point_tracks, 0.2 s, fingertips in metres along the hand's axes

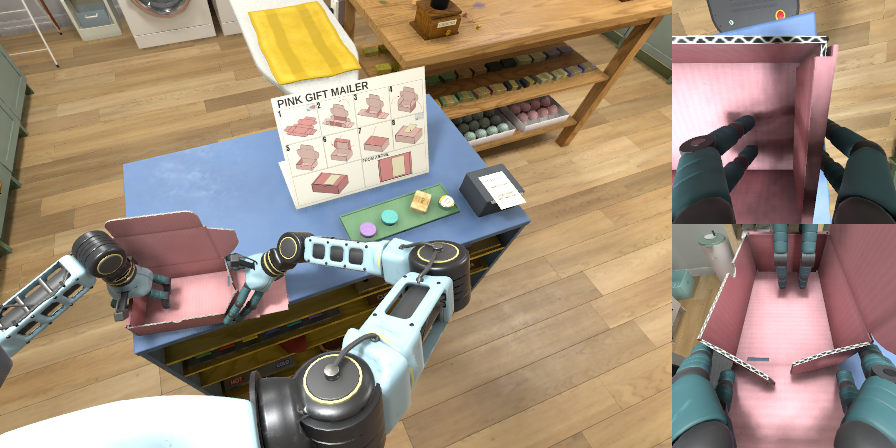R -244 156 854, -75 48 45, -20 -81 55, 112, tips 18 -79 125, 19 80 123, -19 68 130, -19 -65 132. L -437 177 847, -2 55 83, -99 12 -10, 60, tips 18 38 131, 19 -38 131, -19 -37 131, -19 38 131. Base. Camera 1627, 2 -56 -83
0: (265.3, 267.3, 0.801)
1: (232.6, 315.8, 0.818)
2: (230.1, 264.7, 0.890)
3 thumb: (0.018, -0.079, 0.125)
4 index: (0.019, 0.080, 0.123)
5 middle: (-0.019, 0.068, 0.130)
6 ring: (-0.019, -0.065, 0.132)
10: (124.5, 276.5, 0.748)
11: (130.5, 301.0, 0.843)
12: (166.0, 296.2, 0.852)
13 thumb: (0.018, 0.038, 0.131)
14 index: (0.019, -0.038, 0.131)
15 middle: (-0.019, -0.037, 0.131)
16 ring: (-0.019, 0.038, 0.131)
base: (0.000, 0.000, 0.000)

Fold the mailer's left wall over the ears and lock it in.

0: (265.9, 268.5, 0.803)
1: (233.5, 316.9, 0.821)
2: (230.8, 265.7, 0.893)
3 thumb: (0.018, -0.078, 0.125)
4 index: (0.019, 0.079, 0.124)
6 ring: (-0.019, -0.066, 0.131)
10: (126.4, 278.2, 0.754)
11: (131.9, 302.5, 0.850)
12: (167.2, 297.7, 0.858)
13 thumb: (0.018, 0.039, 0.131)
15 middle: (-0.019, -0.038, 0.131)
